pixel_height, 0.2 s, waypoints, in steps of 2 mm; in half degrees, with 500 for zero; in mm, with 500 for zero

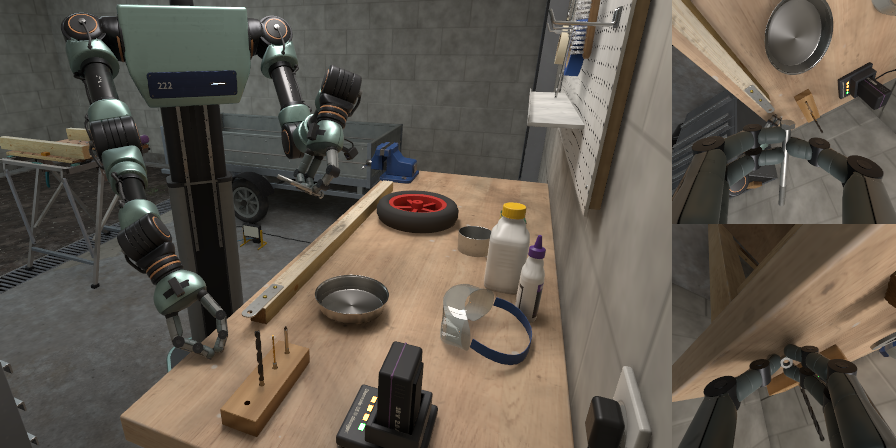R -217 490 624, 57 69 -44, 79 -30 53, 1, tips 0 -11 145, 12 8 146, -12 6 147. L -49 273 815, -25 81 -53, 60 -30 -74, 0, tips 0 11 129, 12 -7 130, -12 -7 130. Camera 1390, 0 38 92, 100 0 0

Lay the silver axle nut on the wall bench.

R212346449500500500499m500500500 L311193558500500500501t500486490i500512491m500512492
